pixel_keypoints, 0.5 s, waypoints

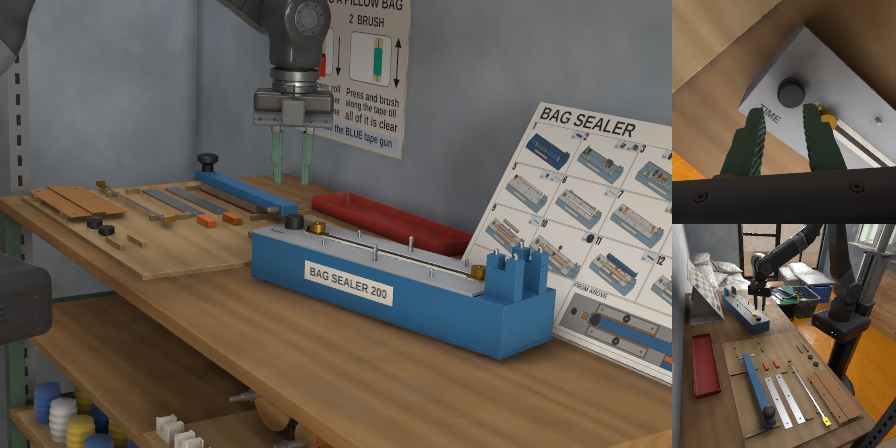R -64 -70 1583, -4 97 24, 100 4 3, 28. Base. Camera 461, 4 -97 -24

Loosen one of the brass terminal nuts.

R487316478468441484499447472 B500500500
